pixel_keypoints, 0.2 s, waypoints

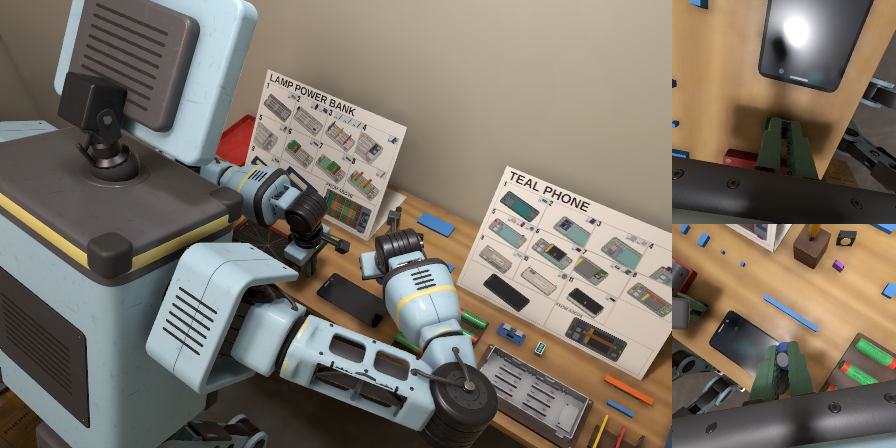R 100 105 1197, -6 28 96, 99 -13 10, 10. L -64 109 1318, -1 65 76, -58 62 -53, 8. Base. Camera 1075, -1 -67 -75

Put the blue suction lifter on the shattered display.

R553553500541573500550571499 L471520500468574499477560501 B500500500
